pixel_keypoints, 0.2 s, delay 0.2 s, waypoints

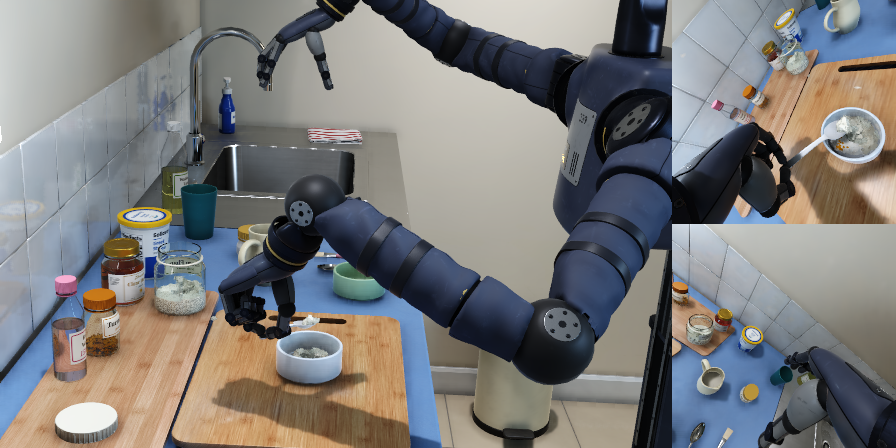R -72 -257 1664, -4 95 31, -100 -5 1, 96, tips 15 -12 123, 21 106 124, 4 106 125, -13 107 122, -28 104 102. L -95 152 1200, 2 97 22, 80 12 -59, 0, tips 18 -35 107, 19 -55 108, 7 -44 65, -10 -43 58, -22 -41 53. Camera 631, 4 -95 -32

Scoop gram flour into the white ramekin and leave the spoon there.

R461187500 L428531506434668498420663501t499495498i501505497m500500500r500500499l500500500
